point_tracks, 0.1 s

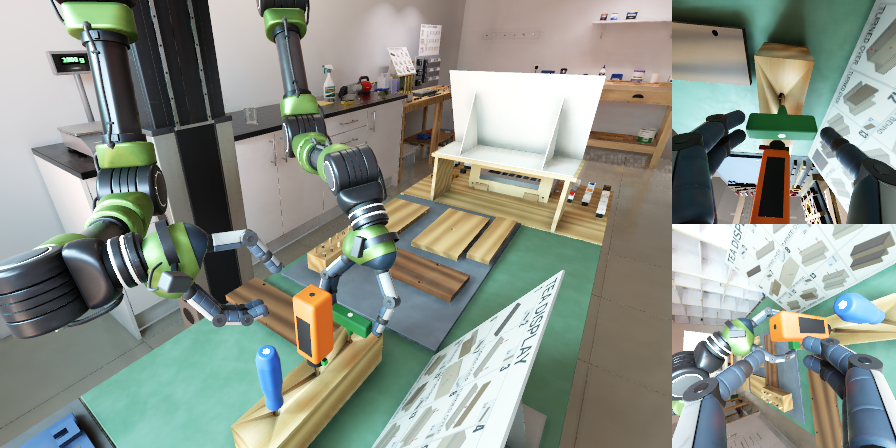R -97 83 468, 82 36 44, -38 92 -4, 41, tips 0 -30 145, 12 28 147, -12 28 147. L 28 146 578, -23 96 17, 77 28 -57, 82, tips 0 49 146, 12 -50 146, -12 -50 146. Base. Camera 534, -1 -89 -46
0: (169.3, 256.9, 0.415)
1: (271.1, 264.1, 0.470)
2: (253.4, 306.5, 0.467)
3: (0.000, -0.030, 0.145)
4: (0.012, 0.028, 0.147)
5: (-0.012, 0.028, 0.147)
10: (369.9, 242.7, 0.557)
11: (378.1, 326.1, 0.549)
12: (328.2, 299.4, 0.607)
13: (0.000, 0.049, 0.146)
14: (0.012, -0.050, 0.146)
15: (-0.012, -0.050, 0.146)
base: (0.000, 0.000, 0.000)

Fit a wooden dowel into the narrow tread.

0: (169.6, 255.5, 0.416)
1: (271.2, 263.1, 0.470)
2: (253.3, 305.6, 0.468)
10: (371.3, 218.7, 0.561)
11: (380.2, 301.1, 0.553)
12: (330.3, 276.8, 0.612)
13: (0.000, 0.051, 0.146)
14: (0.012, -0.049, 0.146)
15: (-0.012, -0.049, 0.147)
